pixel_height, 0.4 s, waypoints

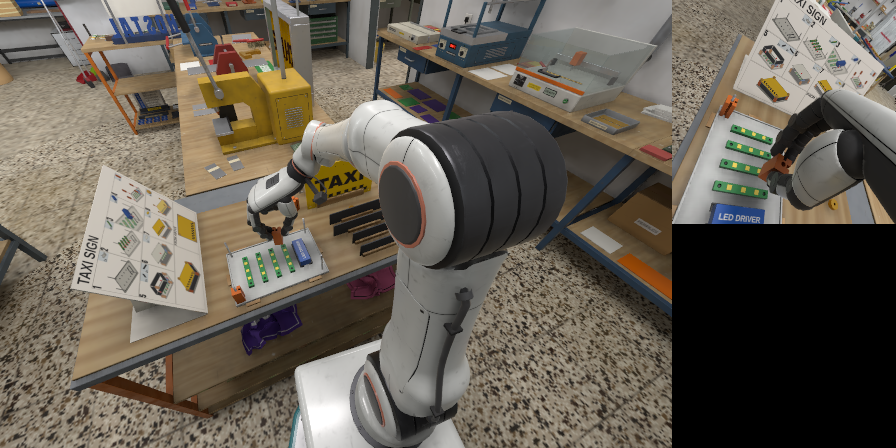R -168 557 465, -4 100 1, -99 -4 -13, 19, tips 22 45 176, 34 86 178, 9 85 177, -15 61 80, -31 59 72. Base. Head -17 48. Camera 712, 0 75 66, 100 0 0

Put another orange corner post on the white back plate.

R316239162498471499485t501511497i499495498m500494498r500500500l501500500 B500500500
